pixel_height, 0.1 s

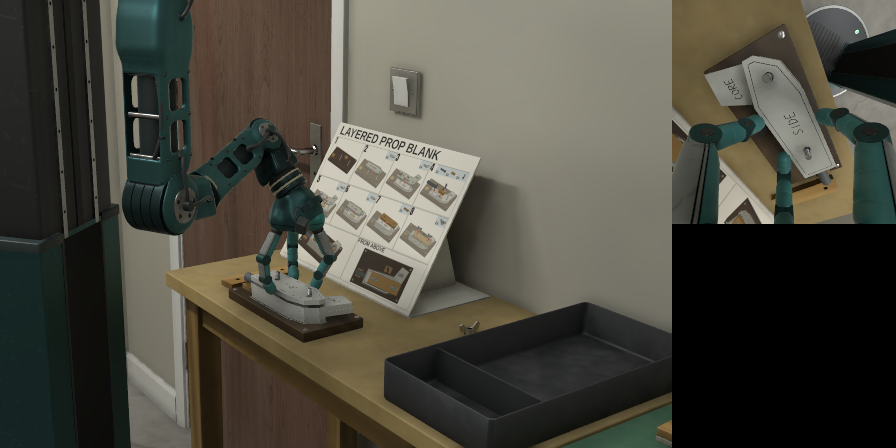R -64 542 1554, -1 100 -2, -93 0 37, 63, tips 0 -35 152, 44 25 153, -30 18 152. Base. Camera 607, 0 27 96, 100 -1 0

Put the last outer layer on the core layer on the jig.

R293266087500494500506t500494500i502501500m495503500 B500500500
